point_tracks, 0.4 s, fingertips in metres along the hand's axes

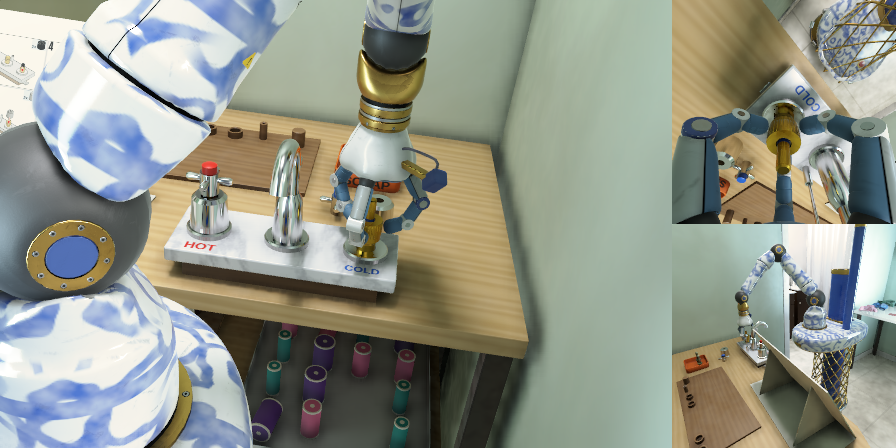R 40 10 850, -10 85 52, -98 1 -20, 38, tips 0 -27 132, 23 14 133, -23 13 132. Base. Camera 1372, 10 -85 -52
0: (379.2, 144.6, 0.788)
1: (388.8, 230.9, 0.856)
2: (344.4, 231.4, 0.844)
3 thumb: (0.000, -0.027, 0.132)
4 index: (0.023, 0.014, 0.133)
5 middle: (-0.023, 0.013, 0.132)
base: (0.000, 0.000, 0.000)

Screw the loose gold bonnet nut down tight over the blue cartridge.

0: (378.9, 144.8, 0.788)
1: (375.9, 222.7, 0.870)
2: (356.9, 240.2, 0.830)
3 thumb: (0.000, -0.023, 0.132)
4 index: (0.020, 0.011, 0.133)
5 middle: (-0.020, 0.012, 0.132)
